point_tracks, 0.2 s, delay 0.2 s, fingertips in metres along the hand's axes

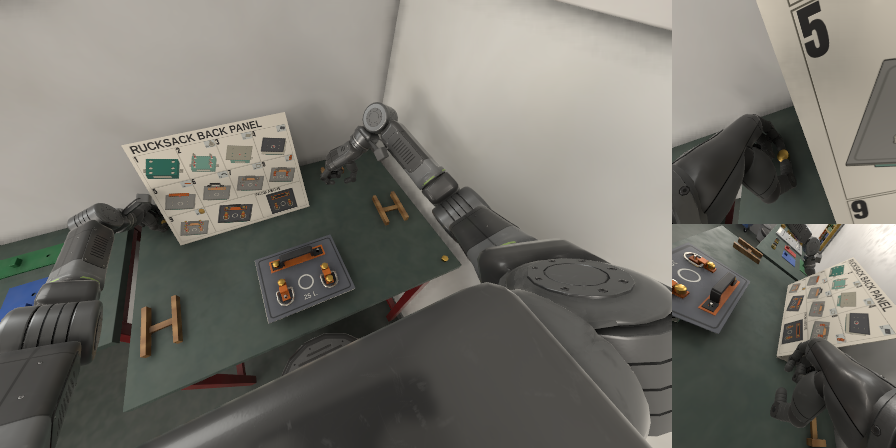R 11 -126 705, 0 58 82, -99 12 -8, 15, tips 17 26 106, 17 68 108, 6 43 74, -10 40 66, -22 39 60. L -569 -1 753, 22 44 87, 54 69 -48, 6, tips 18 -31 106, 19 -60 108, 7 -44 69, -10 -41 61, -21 -40 55. Base. Head -23 55. Camera 1464, 0 -57 -82
0: (338.8, 150.9, 0.607)
1: (343.8, 182.3, 0.707)
2: (332.9, 183.5, 0.704)
3 thumb: (0.017, 0.026, 0.106)
4 index: (0.017, 0.068, 0.108)
5 middle: (0.006, 0.043, 0.074)
6 ring: (-0.010, 0.040, 0.066)
7 little: (-0.022, 0.039, 0.060)
10: (129.4, 204.5, 0.648)
11: (166.5, 225.2, 0.747)
12: (165.1, 220.0, 0.759)
13 thumb: (0.018, -0.031, 0.106)
14 index: (0.019, -0.060, 0.108)
15 middle: (0.007, -0.044, 0.069)
16 ring: (-0.010, -0.041, 0.061)
17 little: (-0.021, -0.040, 0.055)
base: (0.000, 0.000, 0.000)
head: (-0.399, 0.959)

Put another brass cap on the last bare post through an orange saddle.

5 middle: (0.006, 0.044, 0.074)
6 ring: (-0.010, 0.041, 0.066)
7 little: (-0.022, 0.040, 0.060)
10: (121.6, 203.3, 0.621)
11: (161.2, 224.4, 0.721)
12: (160.0, 219.4, 0.732)
13 thumb: (0.018, -0.032, 0.105)
14 index: (0.018, -0.057, 0.106)
